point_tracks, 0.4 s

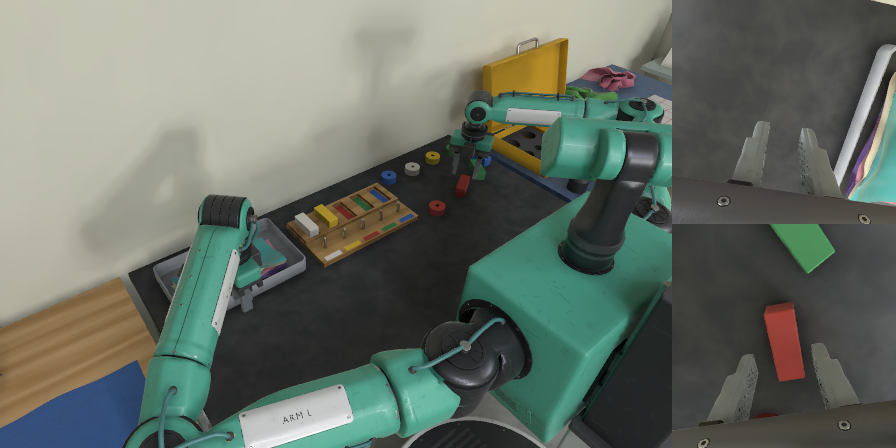R 378 -153 1448, -1 76 65, 92 26 -29, 47. L -181 144 952, 0 75 66, -60 -53 60, 26. Base. Camera 1748, 0 -76 -65
0: (471.9, 135.1, 1.369)
1: (452.7, 168.2, 1.458)
2: (475.7, 173.5, 1.438)
10: (232.8, 253.8, 0.873)
11: (235.5, 290.7, 0.966)
12: (247.0, 305.6, 0.938)
base: (0.000, 0.000, 0.000)

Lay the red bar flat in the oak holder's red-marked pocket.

0: (470.9, 138.3, 1.376)
1: (451.8, 171.1, 1.464)
2: (474.7, 176.4, 1.444)
10: (232.8, 253.8, 0.873)
11: (235.5, 290.6, 0.966)
12: (247.1, 305.6, 0.938)
